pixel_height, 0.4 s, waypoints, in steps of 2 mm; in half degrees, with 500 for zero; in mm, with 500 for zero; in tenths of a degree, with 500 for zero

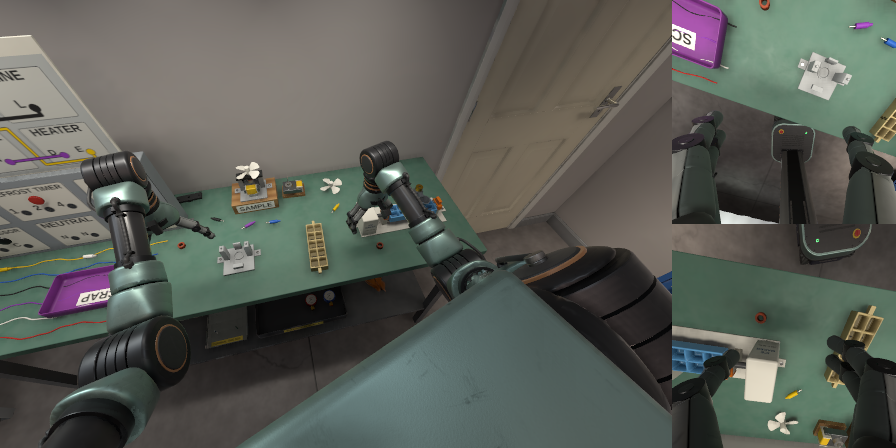R 101 622 495, 0 100 0, -90 0 -43, 96, tips 0 -59 146, 12 55 147, -12 55 147. L -388 543 351, 0 100 0, 86 0 51, 126, tips 0 75 145, 12 -74 147, -12 -74 147. Base. Camera 1622, 0 79 61, 100 0 0

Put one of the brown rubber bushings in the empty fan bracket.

R374227484499516500472t500511500i500481500m500481500 L178246540500500500500
